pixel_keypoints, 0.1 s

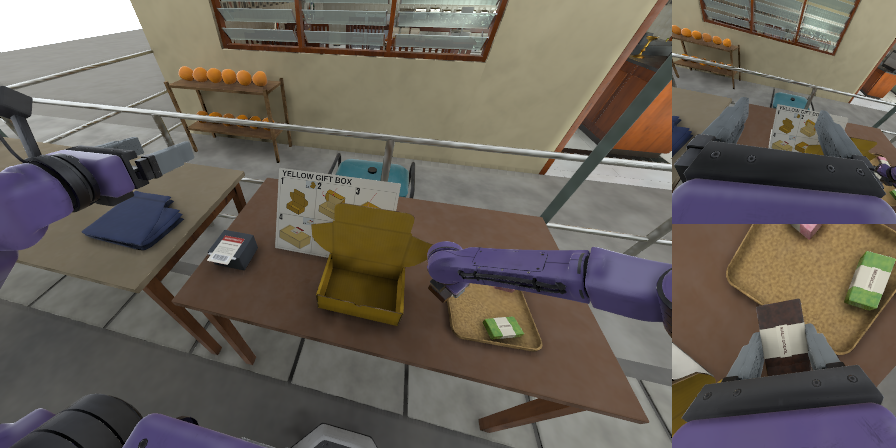R 329 177 714, 39 44 81, 55 60 -58, 58. L -298 -125 408, 24 -54 81, 97 14 -19, 94. Base. Camera 727, 0 -71 -71

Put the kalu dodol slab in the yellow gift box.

R590578452580579461601602474 L245429499 B500500500
